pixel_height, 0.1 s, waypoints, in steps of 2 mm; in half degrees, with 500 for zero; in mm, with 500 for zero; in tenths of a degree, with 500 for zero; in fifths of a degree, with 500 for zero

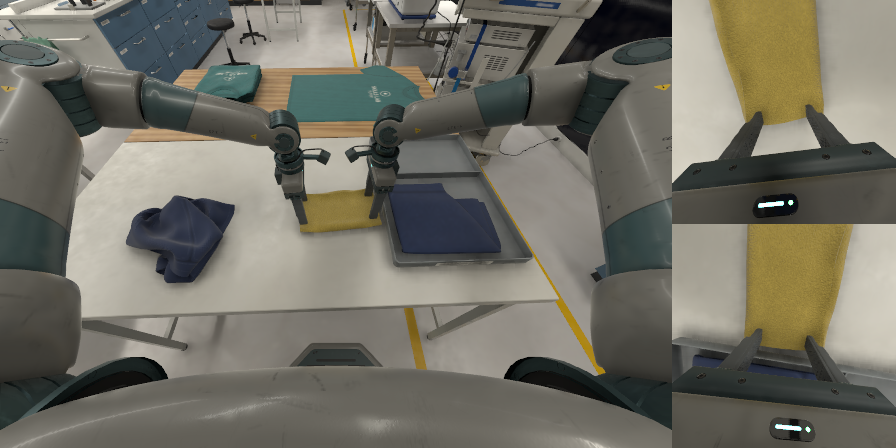R 109 535 456, -5 100 0, -8 0 100, 80. L -101 535 435, 5 100 0, 8 0 -100, 80. Base. Head 0 54. Camera 1384, 0 82 58, 100 0 0

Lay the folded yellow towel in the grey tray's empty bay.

R370203422500501501500 L302209422500501500500 B501501500 E498500
